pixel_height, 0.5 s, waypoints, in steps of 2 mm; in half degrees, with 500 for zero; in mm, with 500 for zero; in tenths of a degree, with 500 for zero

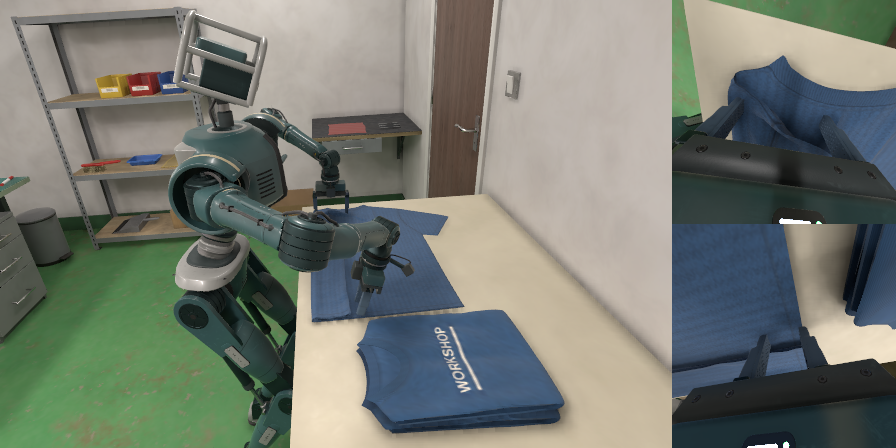R 26 643 843, -29 96 -2, 5 -1 -100, 41. L -53 652 1434, -3 100 0, 100 3 3, 105. Base. Camera 1467, -2 44 90, 100 6 0

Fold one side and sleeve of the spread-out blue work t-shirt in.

R359303412500500500499 L329211406499500501505 B500500500
